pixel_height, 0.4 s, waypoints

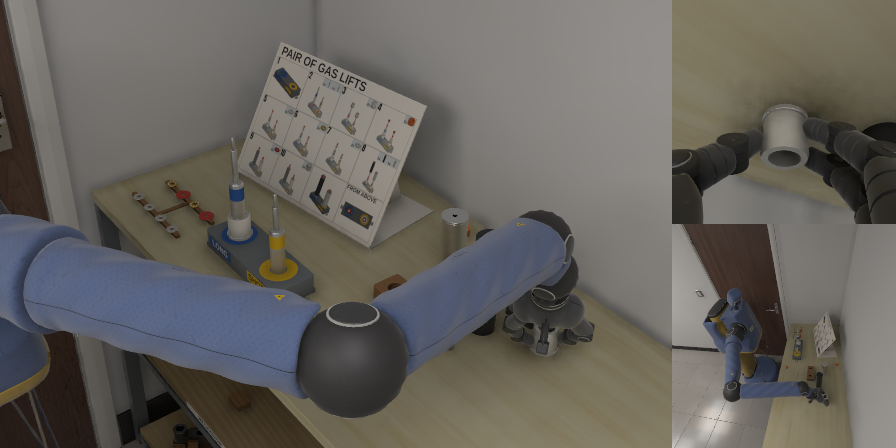R 355 1076 1223, 16 86 48, -95 0 33, 35, tips 0 -30 176, 15 26 178, -15 28 178. Base. Camera 1114, 0 57 82, 100 0 0

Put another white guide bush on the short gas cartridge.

R547317074500500500485t500514496i500489497m500488497 B500500500
